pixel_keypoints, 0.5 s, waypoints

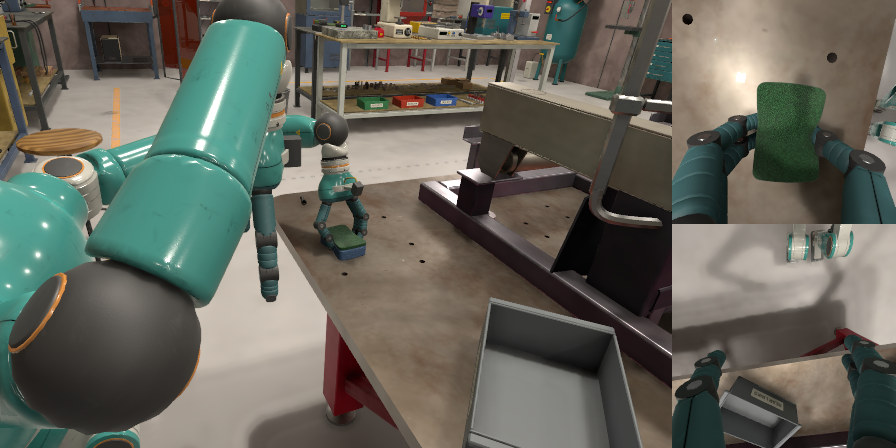R -88 29 530, -5 89 46, -27 -46 85, 126, tips 0 -75 146, 12 74 147, -12 74 147. L 17 33 1000, 11 97 22, -85 21 -48, 44, tips 0 32 146, 12 -29 147, -12 -28 147. Camera 1268, 5 -89 -46

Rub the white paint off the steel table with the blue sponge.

R421389502434590502416495501 L503449482499535485519527479t500495499i500505499m500503500
